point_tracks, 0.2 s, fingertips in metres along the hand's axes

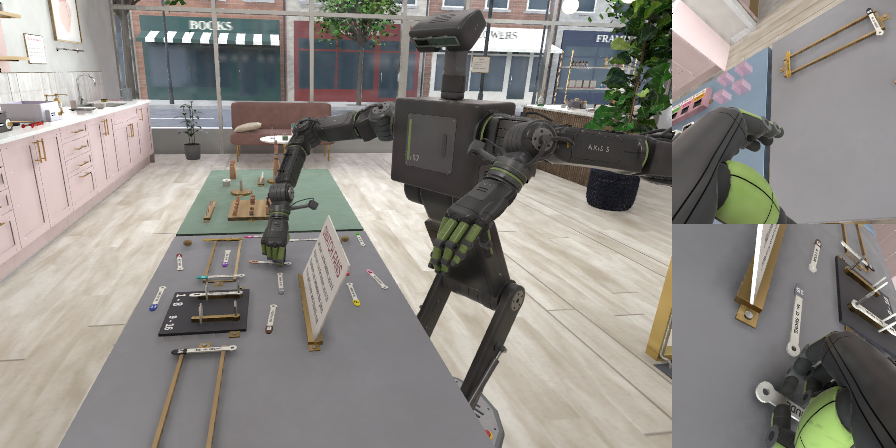R -165 125 1372, -2 95 32, -7 31 -95, 1, tips 18 34 106, 19 57 107, 7 44 67, -10 41 59, -21 41 54. L 217 57 782, -2 95 32, 89 -13 44, 96, tips 15 12 123, 21 -106 124, 4 -106 125, -13 -107 122, -28 -104 102. Base. Camera 561, 2 -95 -32
0: (279.7, 226.7, 1.334)
1: (280.9, 263.0, 1.382)
2: (279.7, 265.8, 1.362)
3 thumb: (0.018, 0.034, 0.106)
4 index: (0.019, 0.057, 0.107)
5 middle: (0.007, 0.044, 0.067)
6 ring: (-0.010, 0.041, 0.059)
7 little: (-0.021, 0.041, 0.054)
10: (469.7, 188.5, 0.743)
11: (486.5, 251.1, 0.807)
12: (434.9, 262.2, 0.756)
13 thumb: (0.015, 0.012, 0.123)
14 index: (0.021, -0.106, 0.124)
15 middle: (0.004, -0.106, 0.125)
16 ring: (-0.013, -0.107, 0.122)
17 little: (-0.028, -0.104, 0.102)
base: (0.000, 0.000, 0.000)

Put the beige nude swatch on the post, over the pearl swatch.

0: (278.5, 220.2, 1.324)
1: (279.8, 257.1, 1.371)
2: (278.5, 259.7, 1.352)
3 thumb: (0.018, 0.037, 0.105)
4 index: (0.019, 0.055, 0.106)
7 little: (-0.021, 0.041, 0.053)
10: (469.7, 188.5, 0.743)
11: (486.6, 251.1, 0.807)
12: (434.9, 262.1, 0.756)
